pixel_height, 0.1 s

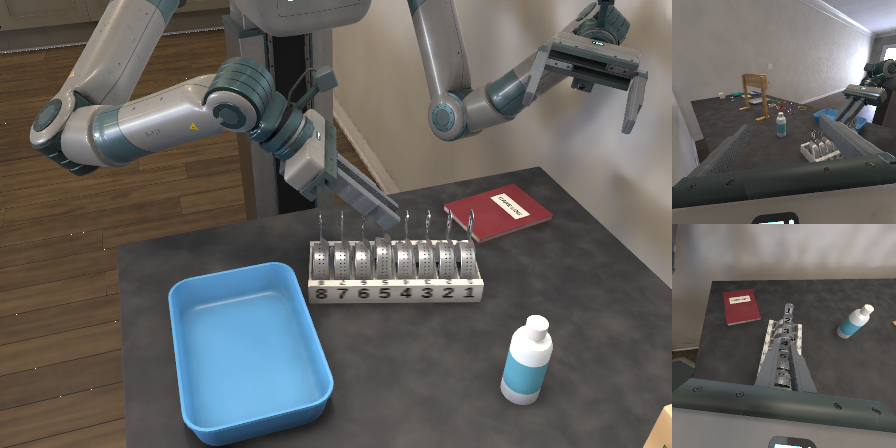R 68 509 687, 72 69 0, 1 0 -100, 19. L 340 404 792, -40 12 -91, -91 -12 39, 128. Camera 633, 0 61 79, 100 1 0

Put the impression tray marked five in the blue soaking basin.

R388191159500500500481 L577107229500500500500
